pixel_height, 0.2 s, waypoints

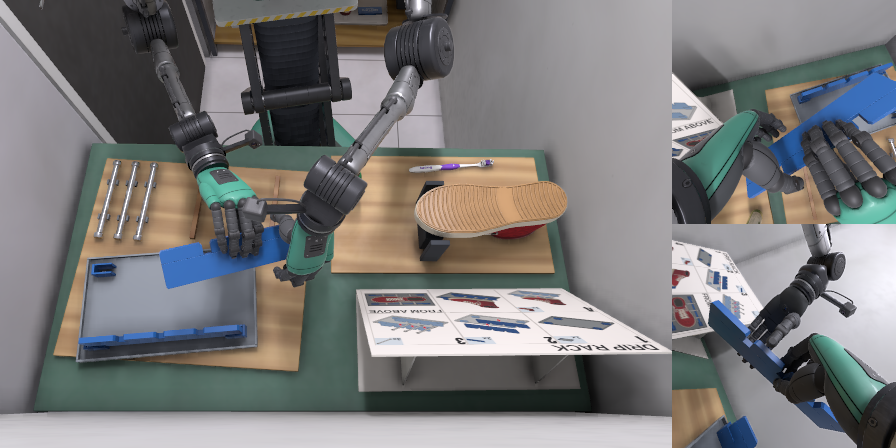R -126 718 235, 14 55 -83, 58 -72 -38, 5, tips 15 35 124, 21 57 125, 4 54 125, -13 50 122, -27 53 110. L -75 727 244, -44 79 42, -11 -51 85, 77, tips 15 -1 125, 22 -93 126, 4 -92 126, -12 -91 122, -28 -92 108. Base. Camera 911, 2 93 36, 100 -3 0

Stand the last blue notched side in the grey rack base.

R246246194500500500495t501513496i499492497m500498499r501498499l499501500 L279243184500500500499t500499500i500501500m500499500r500499500l500499500 B500499500
